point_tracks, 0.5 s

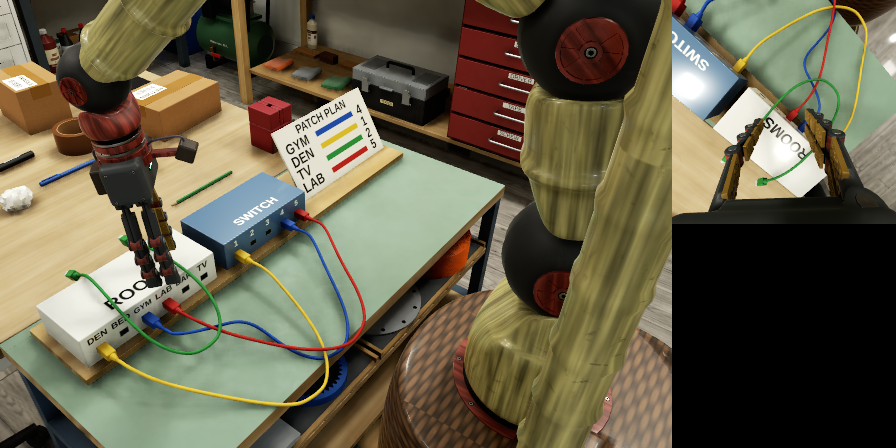R -251 47 851, 11 79 60, 14 59 -80, 68. Base. Camera 670, 0 -80 -60
0: (136.6, 187.2, 0.778)
1: (165.8, 236.8, 0.885)
2: (159.8, 274.9, 0.816)
base: (0.000, 0.000, 0.000)

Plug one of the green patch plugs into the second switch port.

0: (103.1, 152.1, 0.867)
1: (151.4, 206.6, 0.958)
2: (110.7, 235.2, 0.897)
